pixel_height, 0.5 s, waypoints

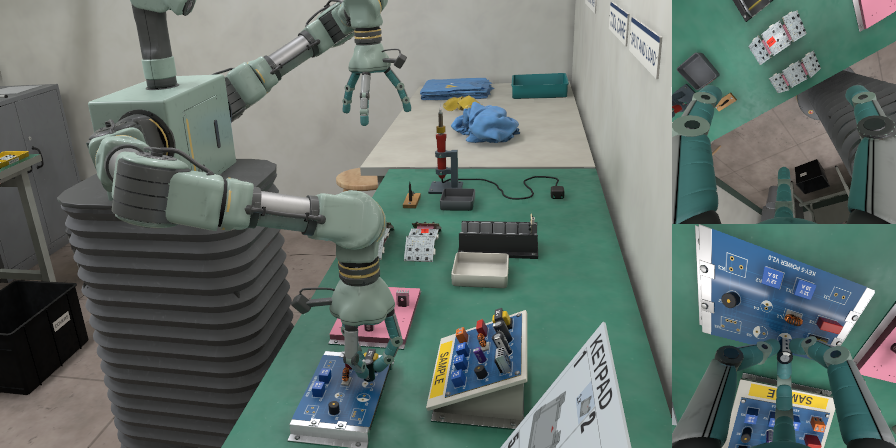R 0 581 873, 0 100 0, 46 0 89, 15, tips 0 -14 146, 13 8 146, -14 9 146. L 56 327 1494, 0 100 0, -26 0 -97, 142, tips 0 82 147, 71 -41 147, -71 -41 147. Base. Camera 637, -3 37 93, 100 8 0

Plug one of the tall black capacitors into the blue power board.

R367367051500500500485t500501500i498499499m503499498 L372110311 B500500500
